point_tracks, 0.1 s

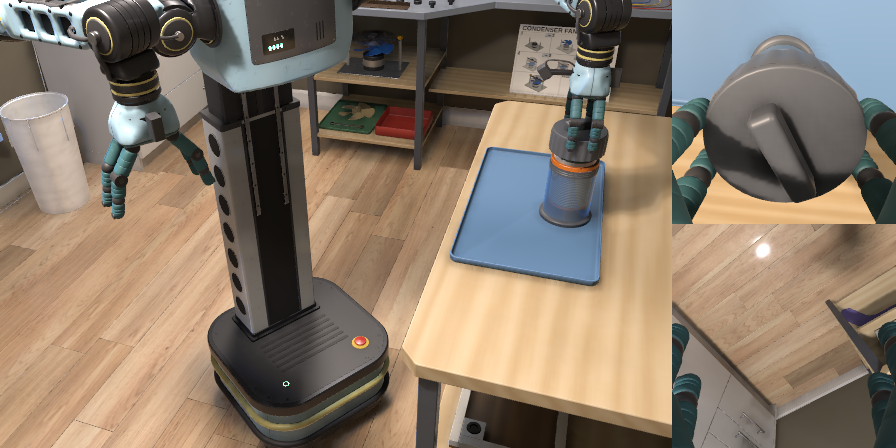R -244 -51 899, 4 82 57, 81 -36 46, 112, tips 19 -66 131, 19 66 131, -19 66 131, -19 -66 131. L 450 -170 1204, 4 82 56, 24 -56 79, 86, tips 19 51 131, 19 -50 131, -19 -50 132, -19 51 132. Base. Camera 752, -4 -82 -57
0: (138.9, 105.6, 0.831)
1: (111.1, 202.7, 0.869)
2: (200.9, 170.4, 0.930)
3: (0.019, -0.066, 0.131)
4: (0.019, 0.066, 0.131)
5: (-0.019, 0.066, 0.131)
6: (-0.019, -0.066, 0.131)
10: (590.9, 68.5, 1.136)
11: (577.7, 118.6, 1.246)
12: (580.8, 144.1, 1.162)
13: (0.019, 0.051, 0.131)
14: (0.019, -0.050, 0.131)
15: (-0.019, -0.050, 0.132)
16: (-0.019, 0.051, 0.132)
base: (0.000, 0.000, 0.000)

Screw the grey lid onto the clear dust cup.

0: (139.0, 105.4, 0.831)
1: (111.2, 202.5, 0.869)
2: (200.9, 170.4, 0.930)
10: (590.3, 70.8, 1.137)
11: (577.4, 122.4, 1.241)
12: (580.1, 144.4, 1.169)
13: (0.019, 0.022, 0.130)
14: (0.019, -0.005, 0.125)
15: (-0.019, -0.005, 0.125)
16: (-0.019, 0.006, 0.125)
